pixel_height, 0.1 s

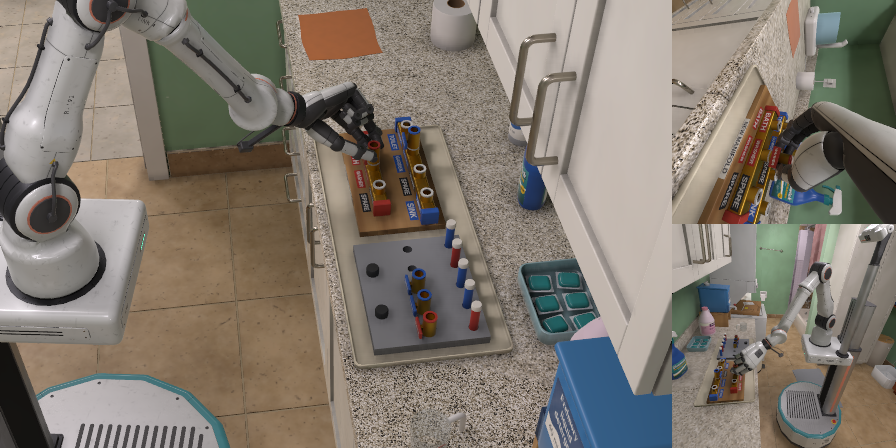R 64 1259 1463, 75 63 -21, 25 2 97, 16, tips 13 48 175, 34 84 177, 9 87 179, -14 61 79, -31 60 72. Camera 1352, 0 71 71, 100 0 0

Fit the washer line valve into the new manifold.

R368148095500500499486t502507498i499496499m500495498r500500500l501500500
